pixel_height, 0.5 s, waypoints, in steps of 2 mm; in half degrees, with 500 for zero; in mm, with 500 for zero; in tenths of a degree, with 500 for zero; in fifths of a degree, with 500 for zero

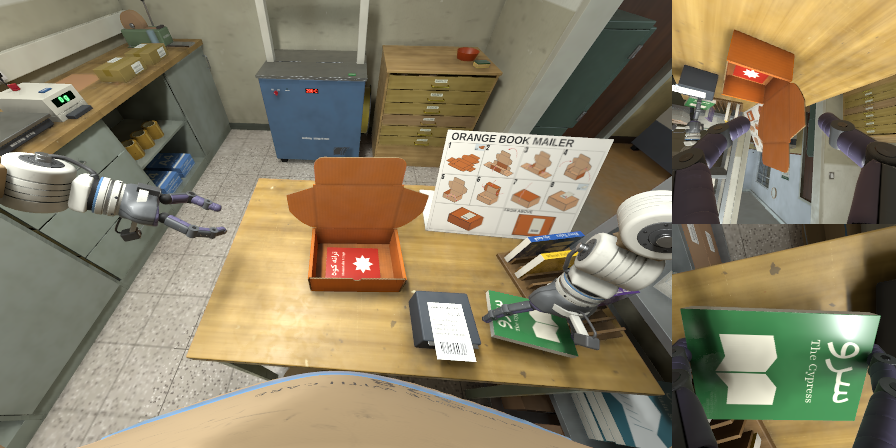R 416 538 133, 0 99 -16, -96 5 28, 126, tips 0 -84 140, 0 79 143. L -250 373 309, 72 64 26, -44 13 89, 62, tips 0 39 146, 0 -39 147. Base. Head 0 52. Camera 1465, 0 79 62, 100 0 0

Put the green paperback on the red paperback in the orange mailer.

R551318500499500499500t500521508i500462509 L215217546500500500501t500500500 B500500500
